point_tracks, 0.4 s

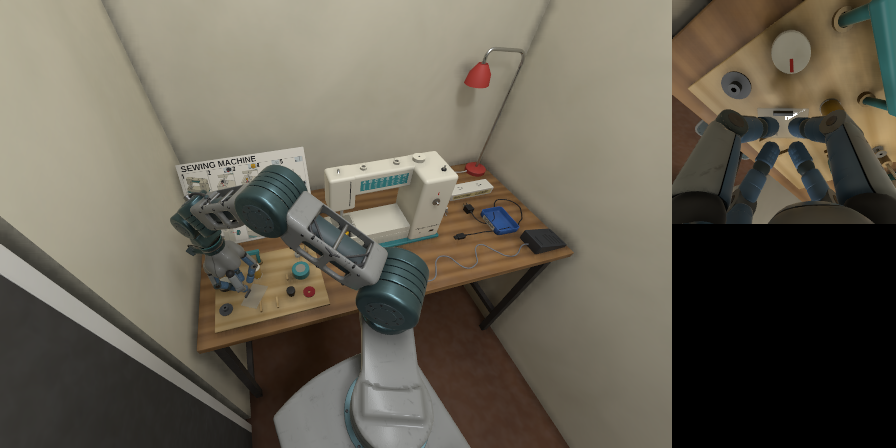R -278 172 838, 21 70 68, 86 -47 22, 23, tips 0 -21 158, 20 0 157, 0 21 158, -21 0 157. Base. Head -26 47. Camera 1532, 0 -68 -74
0: (221.2, 255.9, 0.757)
1: (234.1, 285.0, 0.833)
2: (247.6, 277.5, 0.843)
3: (0.000, -0.021, 0.158)
4: (0.020, 0.000, 0.157)
5: (0.000, 0.021, 0.158)
6: (-0.021, 0.000, 0.157)
base: (0.000, 0.000, 0.000)
head: (-0.454, 0.826)

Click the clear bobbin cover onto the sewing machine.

0: (219.7, 256.3, 0.758)
1: (233.2, 285.7, 0.834)
2: (246.7, 278.2, 0.843)
3: (0.000, -0.022, 0.157)
4: (0.021, 0.000, 0.157)
5: (0.000, 0.022, 0.158)
6: (-0.021, 0.000, 0.158)
